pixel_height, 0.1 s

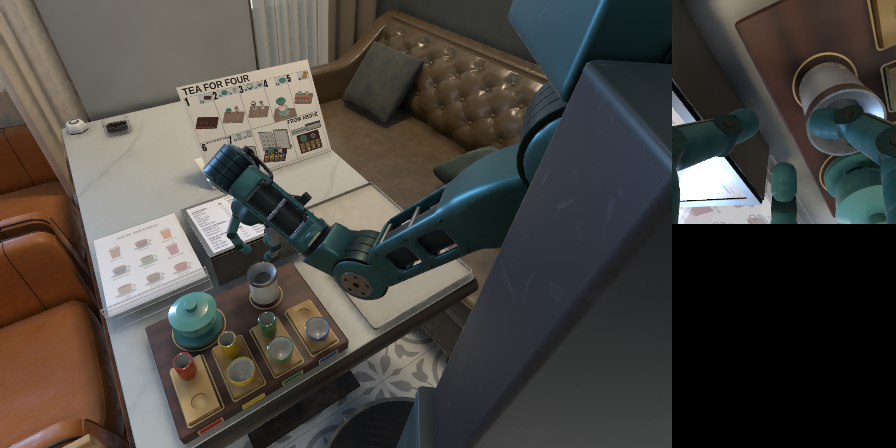R -149 591 548, -5 100 -5, -35 -7 -93, 39, tips 0 -28 152, 24 14 153, -24 14 153. Base. Camera 726, 1 69 72, 100 -2 0

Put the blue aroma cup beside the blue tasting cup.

R274231135502517498501t500500500i499500500m500500500 B500500500
